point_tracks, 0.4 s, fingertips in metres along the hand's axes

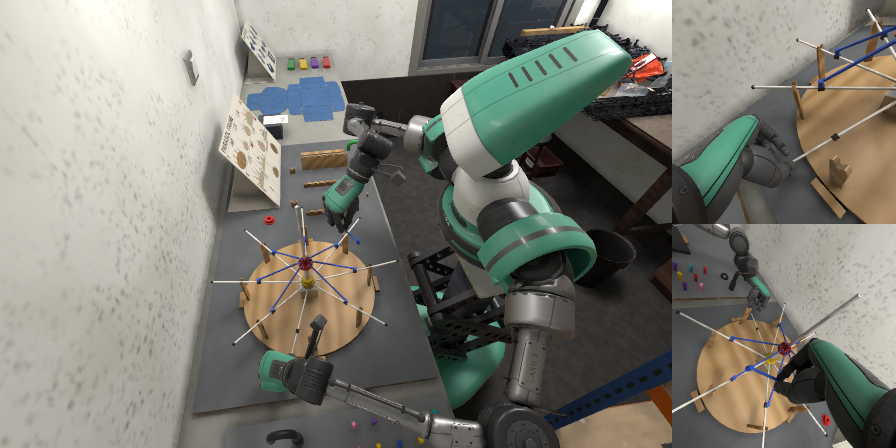R 18 8 813, 2 69 73, -79 45 -41, 0, tips 15 40 125, 16 54 126, 6 44 68, -10 41 62, -22 40 56. L -119 334 753, 9 44 89, 98 13 -16, 1, tips 15 -34 124, 16 -57 125, 6 -43 74, -10 -40 65, -21 -39 59. Base. Camera 826, -2 -69 -73
0: (342.0, 190.9, 0.726)
1: (345.2, 224.4, 0.818)
2: (339.1, 227.9, 0.809)
3 thumb: (0.015, 0.040, 0.125)
4 index: (0.016, 0.054, 0.126)
5 middle: (0.006, 0.044, 0.068)
6 ring: (-0.010, 0.041, 0.062)
7 little: (-0.022, 0.040, 0.056)
10: (271.7, 360.3, 0.646)
11: (289.4, 363.6, 0.752)
12: (281.1, 361.9, 0.755)
13 thumb: (0.015, -0.034, 0.124)
14 index: (0.016, -0.057, 0.125)
15 middle: (0.006, -0.043, 0.074)
16 ring: (-0.010, -0.040, 0.065)
17 little: (-0.021, -0.039, 0.059)
base: (0.000, 0.000, 0.000)

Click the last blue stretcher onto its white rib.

0: (342.1, 190.8, 0.726)
1: (345.3, 224.3, 0.817)
2: (339.2, 227.8, 0.809)
3 thumb: (0.016, 0.046, 0.124)
4 index: (0.017, 0.048, 0.124)
7 little: (-0.021, 0.040, 0.055)
10: (273.8, 360.8, 0.658)
11: (292.4, 364.3, 0.763)
12: (281.3, 362.0, 0.768)
13 thumb: (0.015, -0.030, 0.124)
14 index: (0.015, -0.064, 0.125)
15 middle: (0.006, -0.043, 0.075)
16 ring: (-0.010, -0.041, 0.066)
17 little: (-0.021, -0.039, 0.060)
